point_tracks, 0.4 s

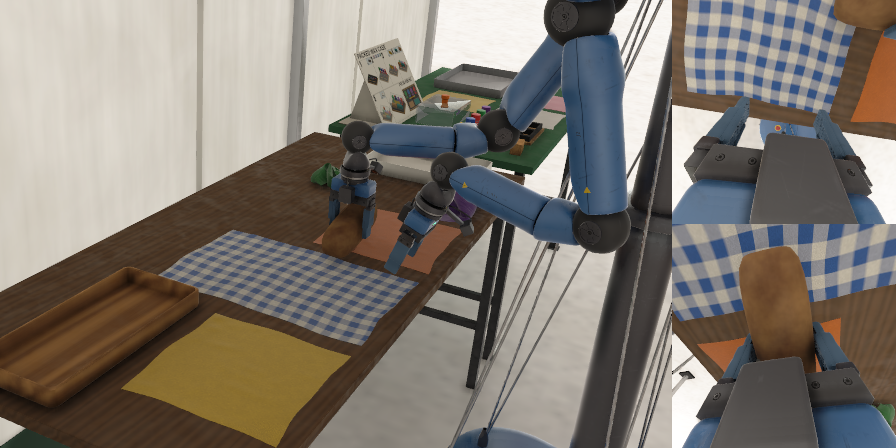R 33 9 1893, -8 92 40, -89 -24 38, 75. L 138 71 1693, -39 79 48, 43 -30 85, 94. Base. Camera 1632, 7 -92 -40
0: (353.2, 179.4, 1.846)
1: (367.2, 231.9, 1.875)
2: (330.9, 222.1, 1.911)
10: (425.6, 211.2, 1.636)
11: (410.0, 247.5, 1.741)
12: (390.5, 265.8, 1.645)
base: (0.000, 0.000, 0.000)

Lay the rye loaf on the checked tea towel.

0: (353.3, 178.9, 1.844)
1: (366.9, 231.3, 1.874)
2: (331.3, 221.8, 1.910)
10: (425.8, 211.4, 1.634)
11: (410.2, 247.6, 1.740)
12: (390.6, 266.0, 1.644)
base: (0.011, 0.060, -0.001)
